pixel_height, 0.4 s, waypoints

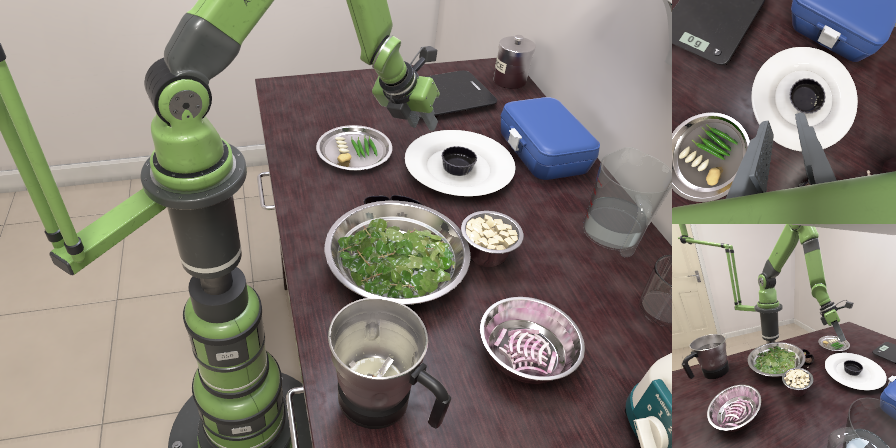R 177 657 997, 43 84 33, 80 -20 -56, 30. Camera 771, 0 68 73, 100 0 0

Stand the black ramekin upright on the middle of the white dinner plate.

R414119132500500500500
